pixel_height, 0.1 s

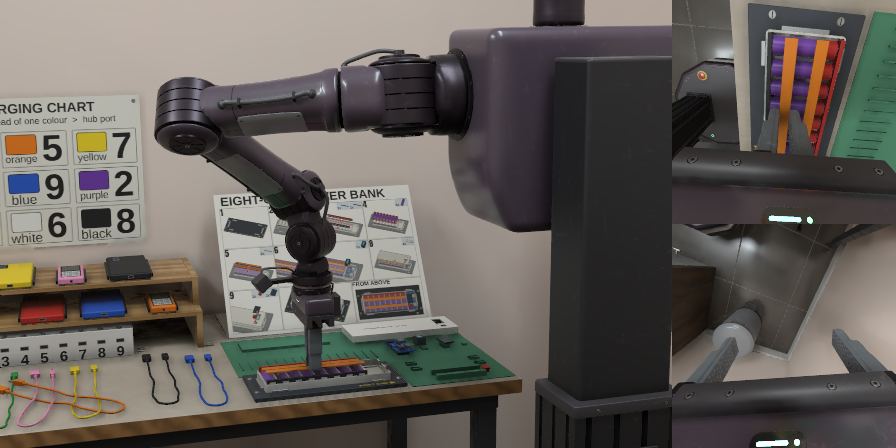R 497 402 2007, 0 100 0, -66 0 75, 110. L -45 532 1621, 0 100 0, -26 0 97, 11. Base. Camera 576, 0 18 98, 100 1 0

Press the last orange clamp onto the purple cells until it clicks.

L312364037500500500489 B500500500
